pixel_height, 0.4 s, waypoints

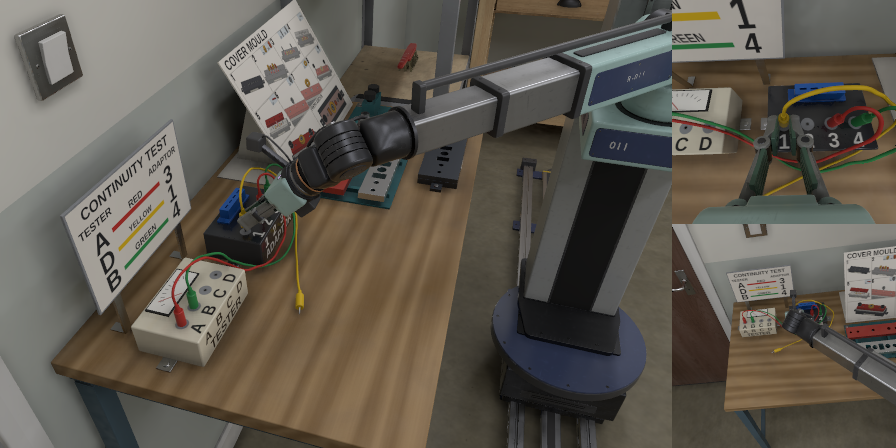R -150 572 756, -70 69 21, 28 -1 96, 12. Base. Camera 661, 0 61 79, 100 1 0

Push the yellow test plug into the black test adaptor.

R250218085500500499488
